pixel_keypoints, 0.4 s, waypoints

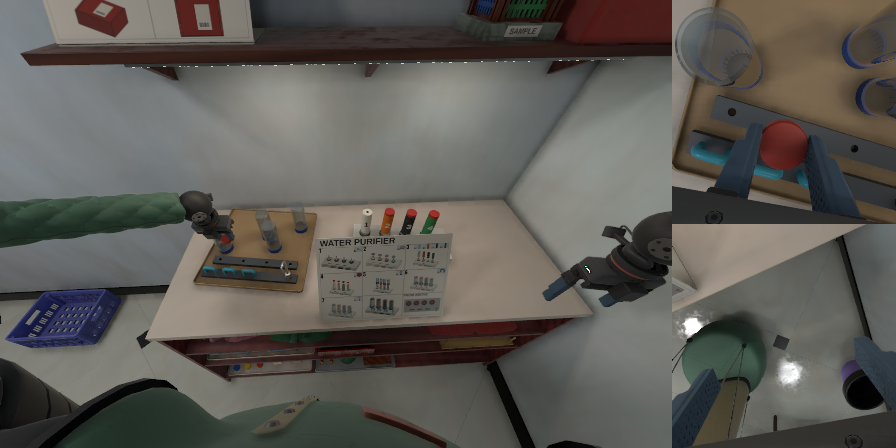R 541 164 531, 0 68 73, 99 9 -8, 110. L -398 46 855, 0 46 89, 100 0 0, 35. Base. Head 7 47. Camera 818, 0 -68 -73

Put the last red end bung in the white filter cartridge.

R787565501 L418478474435505477423505478 B500500500
